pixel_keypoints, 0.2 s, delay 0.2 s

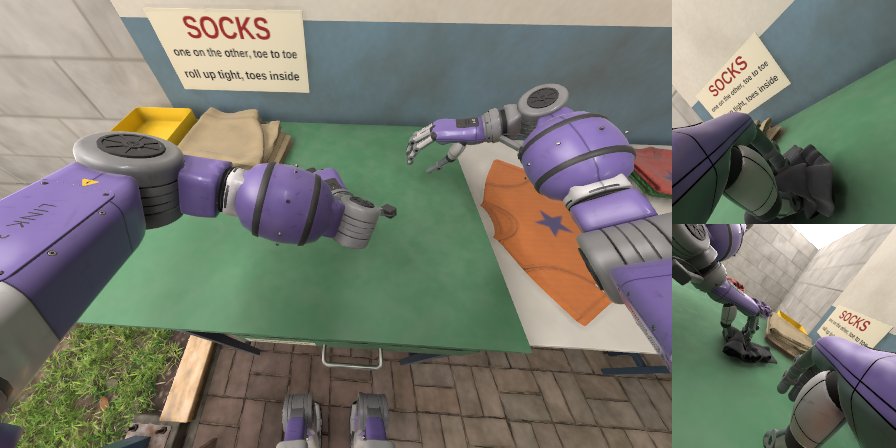R 210 -148 548, -36 46 81, -90 -40 -17, 41, tips 15 19 124, 21 75 125, 4 75 125, -13 76 122. L -22 -73 568, -16 17 97, 33 94 -11, 13, tips 15 -30 126, 22 -57 127, 4 -59 126, -13 -56 122. Base. Head 0 55. Camera 1276, 0 -57 -82

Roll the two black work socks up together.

R624349500t500500500i500500500m500500500r500500500 L498430502491461504488450501t500496499i499505499m500510499r500508499 B500500500
